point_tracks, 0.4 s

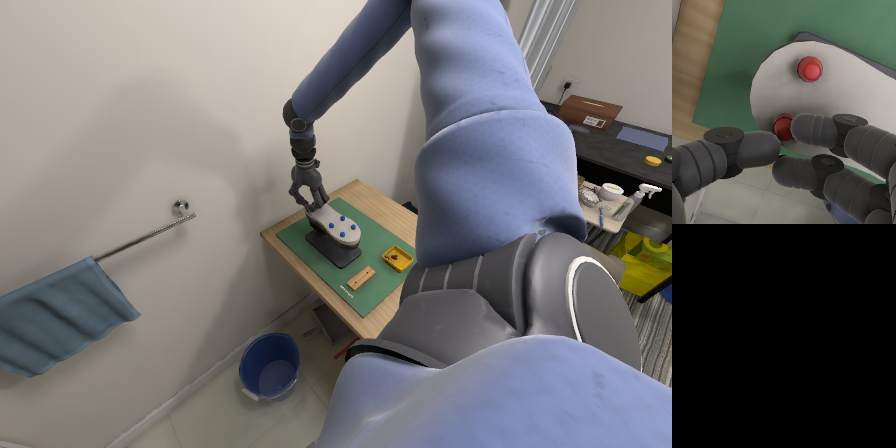R -99 -63 1031, 0 72 70, 87 34 -35, 0, tips 0 -14 159, 15 14 161, -15 3 156. Base. Head -50 44. Camera 848, 0 -72 -70
0: (305.6, 178.8, 0.947)
1: (305.8, 205.0, 1.034)
2: (310.4, 206.7, 1.027)
3: (0.000, -0.014, 0.159)
4: (0.015, 0.014, 0.161)
5: (-0.015, 0.003, 0.156)
base: (0.000, 0.000, 0.000)
head: (-0.868, 0.767)

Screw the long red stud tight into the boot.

0: (304.8, 178.3, 0.951)
1: (306.8, 203.5, 1.042)
2: (307.7, 207.0, 1.028)
3: (0.000, -0.006, 0.153)
4: (0.015, 0.003, 0.156)
5: (-0.015, 0.004, 0.156)
